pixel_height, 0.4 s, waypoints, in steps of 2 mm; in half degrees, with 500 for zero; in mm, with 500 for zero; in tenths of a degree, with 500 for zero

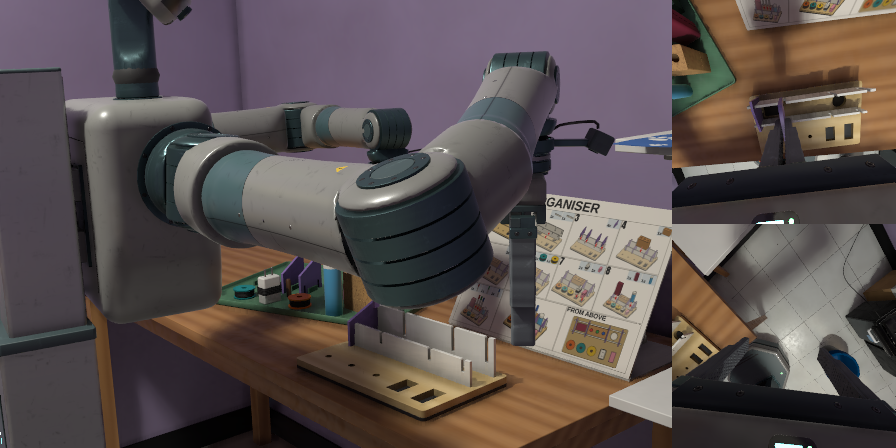R 200 298 909, 0 100 0, -19 0 -98, 128. L 82 386 1438, 0 100 0, 64 0 -77, 5. Base. Camera 1269, -1 20 98, 100 4 0

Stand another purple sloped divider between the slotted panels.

R520313486 L391283432500500500495 B500500500
